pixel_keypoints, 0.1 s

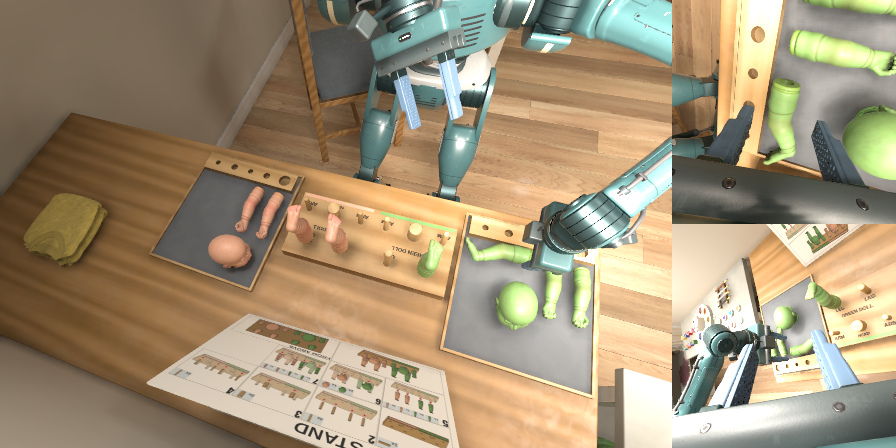R 138 -155 493, 33 89 31, -71 2 70, 54. L 381 48 674, 15 25 96, -31 93 -20, 59. Base. Camera 755, -8 -44 -90

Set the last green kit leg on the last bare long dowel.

R573201500 L722516512689566510697508510
